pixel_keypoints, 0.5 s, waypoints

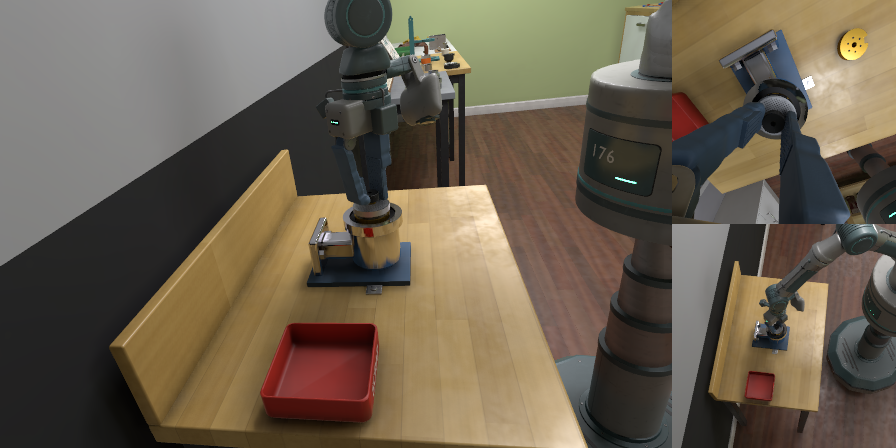R 62 -51 654, 14 88 44, 77 -38 51, 25. Base. Camera 389, -14 -88 -45

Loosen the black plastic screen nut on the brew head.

R529334505528460489545438521 B500500500
